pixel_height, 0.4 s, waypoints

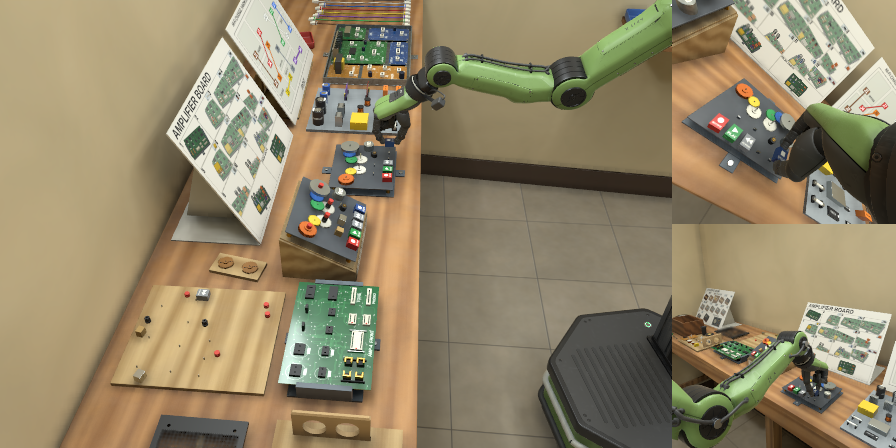R 108 831 1300, 2 99 14, -99 1 12, 8, tips 15 31 124, 15 63 125, 7 45 62, -10 42 56. Base. Camera 894, -1 64 77, 100 2 0

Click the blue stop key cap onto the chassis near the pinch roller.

R389145046500499500492t500508498i501493498m500500501r500500500 B500500500
